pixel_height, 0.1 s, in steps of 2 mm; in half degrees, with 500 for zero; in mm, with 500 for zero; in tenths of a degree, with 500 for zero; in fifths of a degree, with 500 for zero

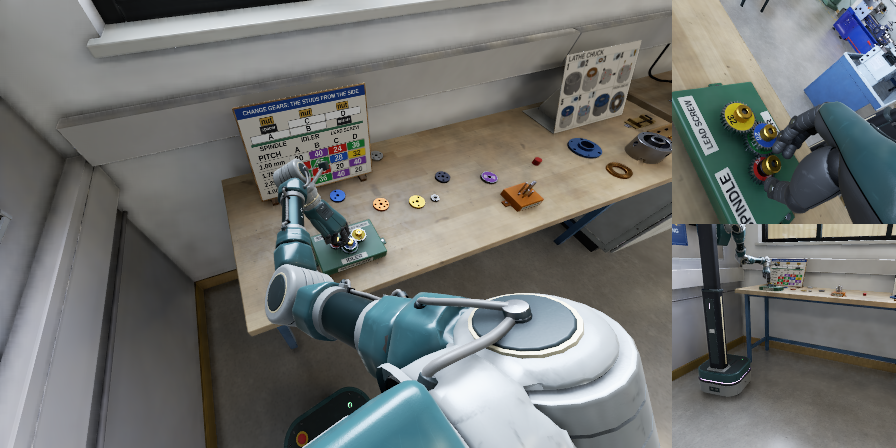R -1 657 424, 7 100 -5, 81 -9 -59, 27, tips 16 22 124, 24 63 125, 8 65 125, -10 42 58, -22 41 52. Base. Head -30 54. Camera 1597, 0 81 58, 100 0 0

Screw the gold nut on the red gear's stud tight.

R334237470500447500503t500503501i500506501m499504500r500499506l501499503 B500500500 E500500
